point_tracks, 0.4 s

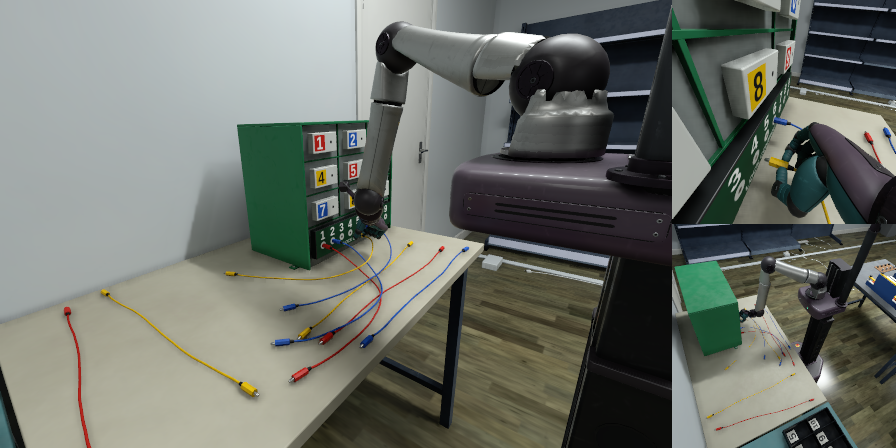R 81 45 1039, -33 71 62, 67 -28 69, 2, tips 19 34 106, 19 57 108, 7 45 63, -10 43 56, -22 42 51. Base. Camera 418, -3 -95 -31
0: (375.2, 209.4, 0.965)
1: (357.9, 237.8, 1.031)
2: (362.1, 235.7, 1.046)
3: (0.019, 0.034, 0.106)
4: (0.019, 0.057, 0.108)
5: (0.007, 0.045, 0.063)
6: (-0.010, 0.043, 0.056)
7: (-0.022, 0.042, 0.051)
base: (0.000, 0.000, 0.000)

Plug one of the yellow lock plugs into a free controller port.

0: (371.9, 209.3, 0.970)
1: (355.2, 237.5, 1.037)
2: (359.0, 235.6, 1.051)
3: (0.019, 0.039, 0.104)
4: (0.019, 0.052, 0.105)
5: (0.007, 0.045, 0.064)
6: (-0.011, 0.043, 0.056)
7: (-0.021, 0.042, 0.051)
